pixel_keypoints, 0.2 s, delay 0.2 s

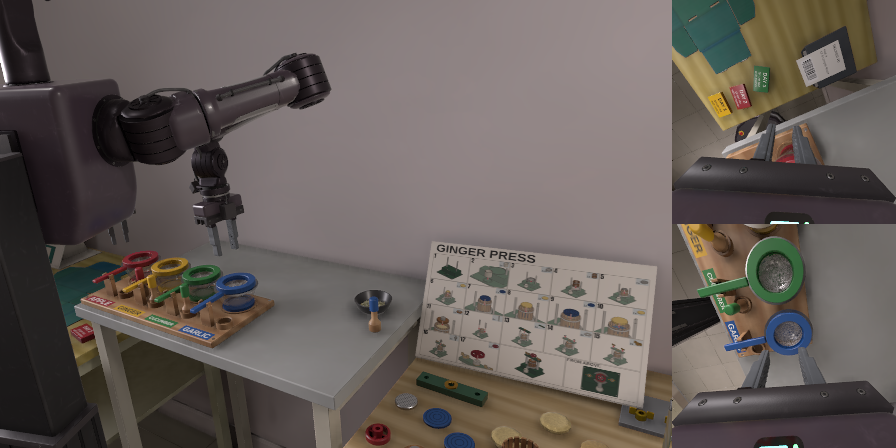R -265 56 1281, 12 95 28, 64 -29 71, 40. L -637 44 1572, 7 94 33, 88 -21 42, 24. Base. Camera 636, -7 -94 -33

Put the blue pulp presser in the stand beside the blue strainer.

R421457503423535499441522500 L277463500293518500277523500 B500500500
